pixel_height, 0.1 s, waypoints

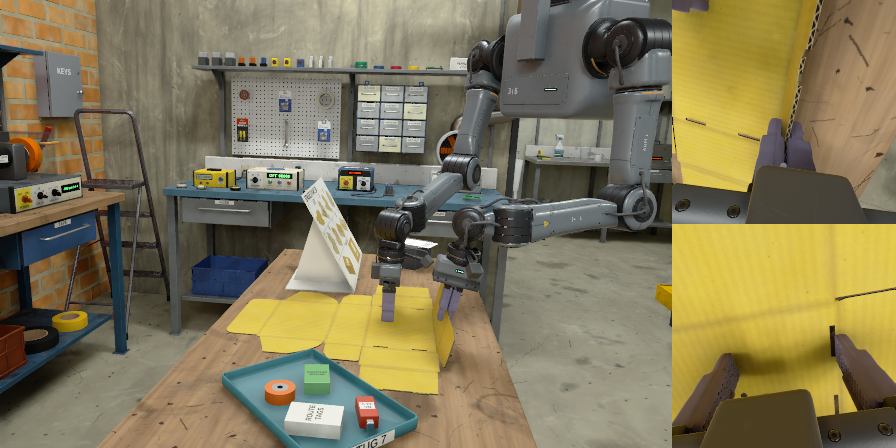R 142 468 1258, -1 100 0, 13 0 99, 93. L 247 418 1099, -20 98 2, 97 20 -13, 7. Base. Camera 482, 1 20 98, 100 -3 0

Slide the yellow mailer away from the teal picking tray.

R389311007500499500501 L445315061501499499494 B500500500
